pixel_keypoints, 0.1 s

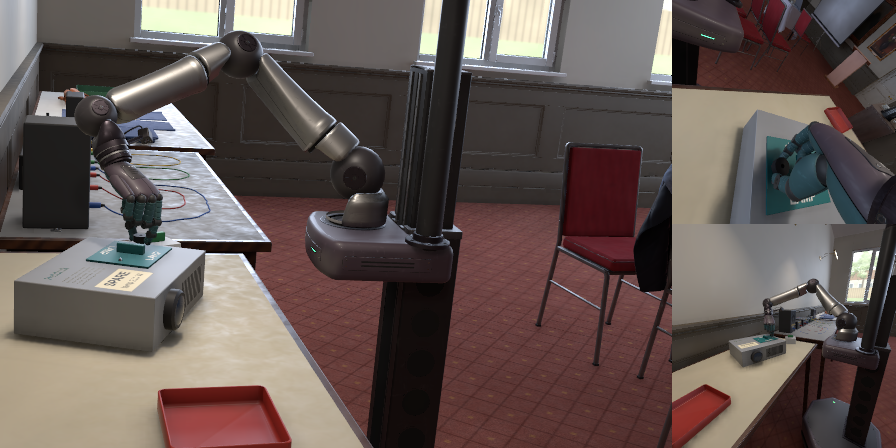R -361 21 1593, -9 97 23, 83 20 -52, 10, tips 14 30 124, 15 64 125, 6 45 63, -10 42 56, -22 42 51. Camera 539, 9 -97 -23

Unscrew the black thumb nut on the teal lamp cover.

R308419500302512498310515502t502518495i503483494m500500500r499500500l500500500
